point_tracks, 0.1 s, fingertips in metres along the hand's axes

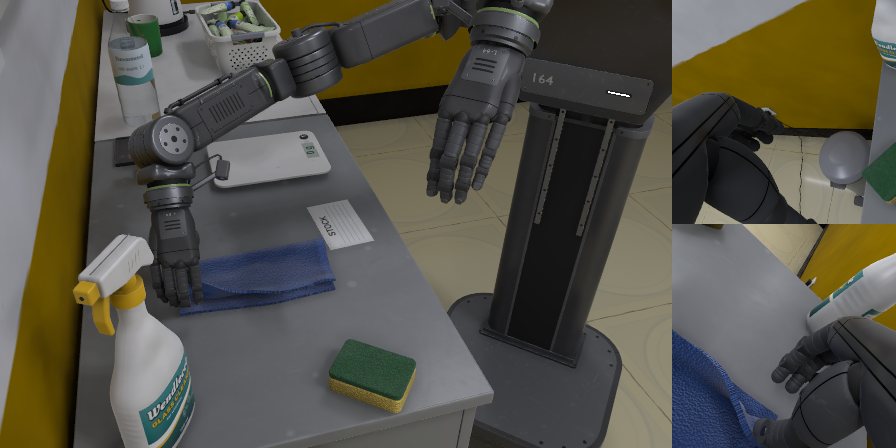R -199 89 861, 1 82 58, 23 56 -80, 30, tips 13 18 104, 18 61 106, 3 61 105, -11 61 102, -23 63 92. L 121 -59 621, 0 81 59, 49 -52 70, 81, tips 13 10 103, 18 -89 104, 3 -90 105, -11 -90 102, -24 -88 86. Camera 622, 0 -81 -59
0: (178.4, 215.9, 0.792)
1: (191.1, 275.7, 0.881)
2: (192.7, 298.9, 0.841)
3 thumb: (0.013, 0.018, 0.104)
4 index: (0.018, 0.061, 0.106)
5 middle: (0.003, 0.061, 0.105)
6 ring: (-0.011, 0.061, 0.102)
7 little: (-0.023, 0.063, 0.092)
10: (470.5, 47.1, 0.550)
11: (472.1, 142.3, 0.657)
12: (436.5, 187.6, 0.586)
13 thumb: (0.013, 0.010, 0.103)
14 index: (0.018, -0.089, 0.104)
15 middle: (0.003, -0.090, 0.105)
16 ring: (-0.011, -0.090, 0.102)
17 little: (-0.024, -0.088, 0.086)

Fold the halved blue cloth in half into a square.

0: (176.3, 203.2, 0.781)
1: (192.5, 264.0, 0.872)
2: (187.6, 288.1, 0.830)
4 index: (0.018, 0.060, 0.105)
6 ring: (-0.011, 0.062, 0.102)
7 little: (-0.023, 0.063, 0.091)
10: (470.7, 47.0, 0.550)
11: (472.0, 142.4, 0.657)
12: (436.5, 187.5, 0.586)
